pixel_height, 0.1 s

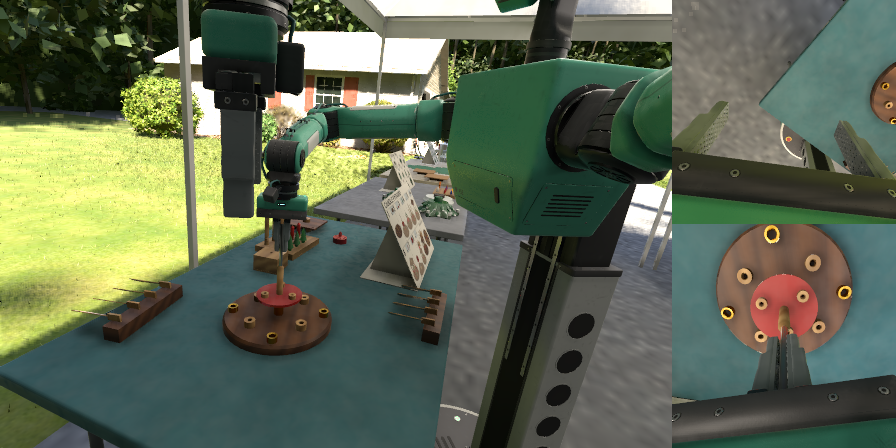R -104 311 787, 0 100 0, -100 0 -3, 7. L -74 66 307, 0 100 0, -16 0 99, 110. Base. Camera 515, 2 30 95, 100 -8 0

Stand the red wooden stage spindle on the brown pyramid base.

R280246202500500500493 L245182450500500500500 B500500500
